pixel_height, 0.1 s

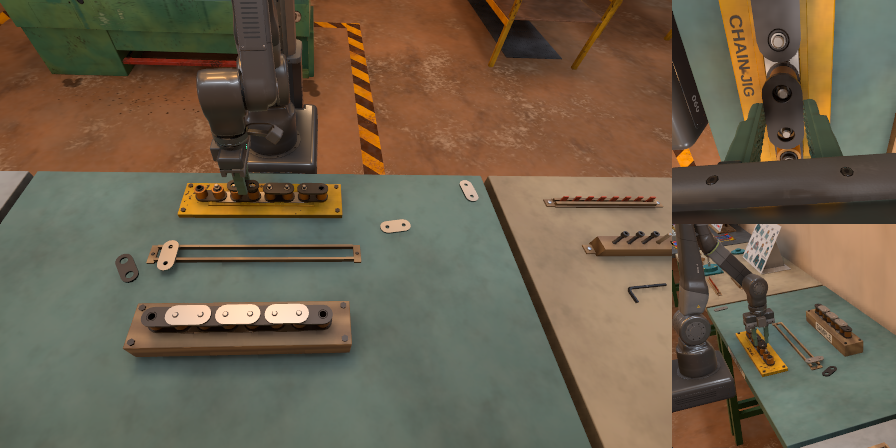R -185 559 527, 0 100 0, 4 0 -100, 33. Base. Camera 626, 4 80 60, 100 -5 0

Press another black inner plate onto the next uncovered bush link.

R243184060500500500467 B500500500
